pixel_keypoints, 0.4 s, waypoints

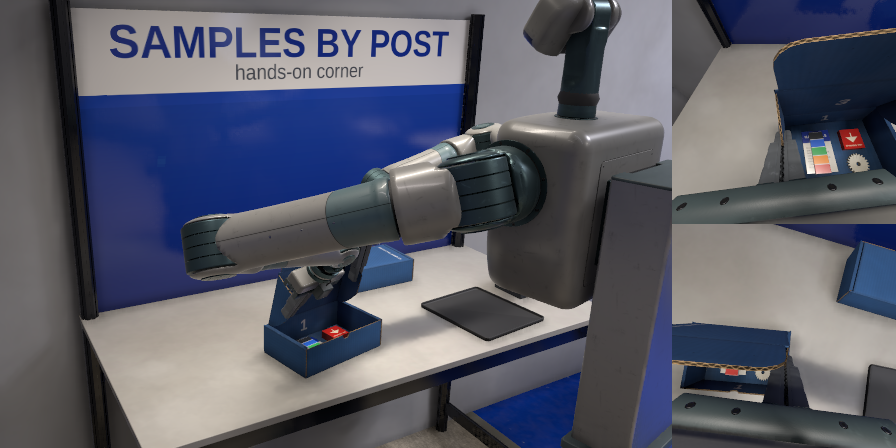R 48 131 1644, -21 85 48, 77 -16 61, 2. L -110 203 1505, -45 61 66, 71 -21 67, 2. Base. Camera 1589, 3 -95 -30

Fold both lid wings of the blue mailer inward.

R547555480522598492530594495 L486634490461647499451652496 B500500500
